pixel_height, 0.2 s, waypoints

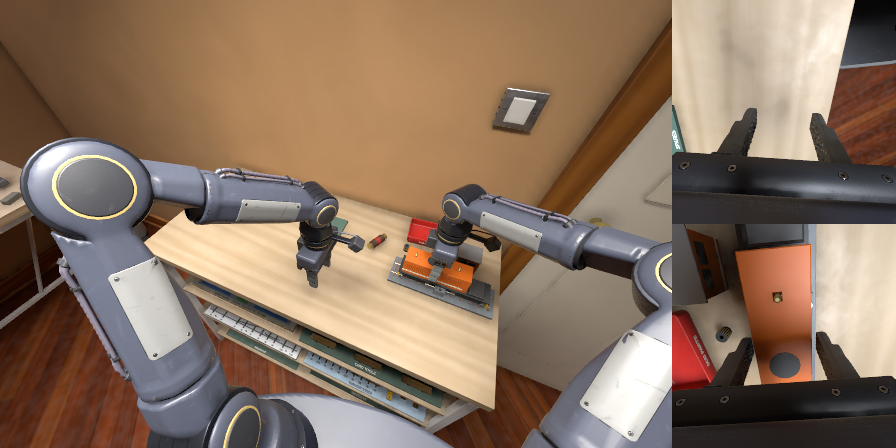R 265 601 422, 0 100 0, -42 0 -91, 67. L -39 566 380, 0 100 0, -42 0 -91, 57. Base. Camera 682, 0 72 69, 100 0 0

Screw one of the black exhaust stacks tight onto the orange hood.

R437259107500500500463 L319271117 B500500500
